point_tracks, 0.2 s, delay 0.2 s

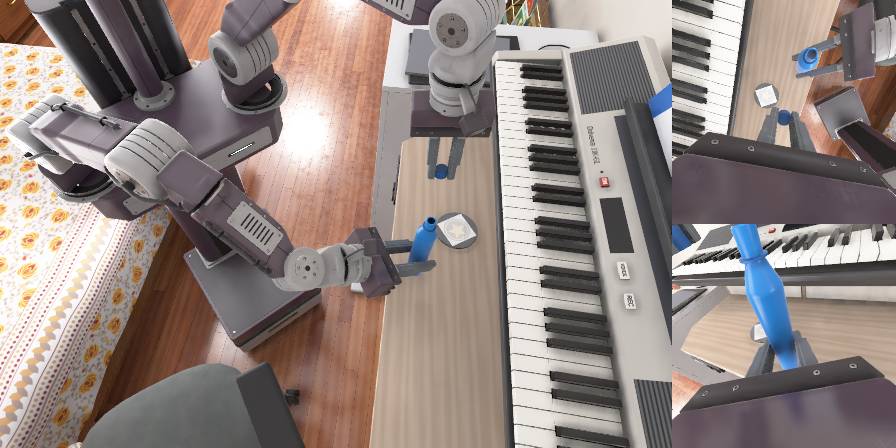R 161 60 742, 84 -4 54, 34 81 -48, 32. L 177 -91 667, 11 55 83, -99 -4 16, 20. Camera 762, -3 -50 -87
0: (370.3, 260.6, 0.677)
1: (415.0, 243.3, 0.755)
2: (427.6, 267.0, 0.730)
10: (449.6, 112.9, 0.568)
11: (428.0, 168.5, 0.670)
12: (452.8, 169.0, 0.664)

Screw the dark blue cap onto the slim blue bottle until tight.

0: (383.7, 215.0, 0.720)
1: (425.9, 204.8, 0.795)
2: (435.8, 222.0, 0.775)
10: (446.6, 87.6, 0.573)
11: (436.8, 148.5, 0.671)
12: (449.0, 147.3, 0.667)
